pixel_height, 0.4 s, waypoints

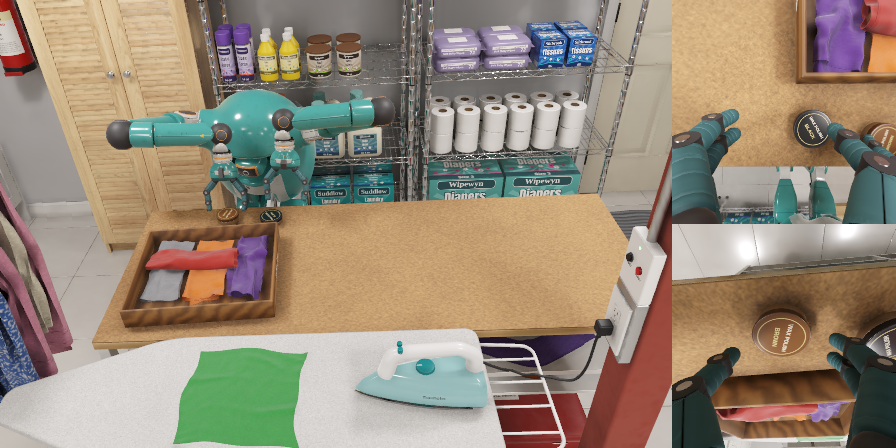R -414 1050 1596, -2 94 -34, 100 1 -3, 97, tips 0 -58 145, 12 57 147, -12 56 147. L -210 992 1554, -5 96 -29, -100 -4 2, 97, tips 0 57 146, 12 -57 147, -12 -57 147. Base. Camera 1102, -3 58 81, 100 5 0

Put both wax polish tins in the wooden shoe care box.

R227213020500500500501t500500500i500501500m500500500 L285194110500500500501t500500500i500499500m500500500 B500500500
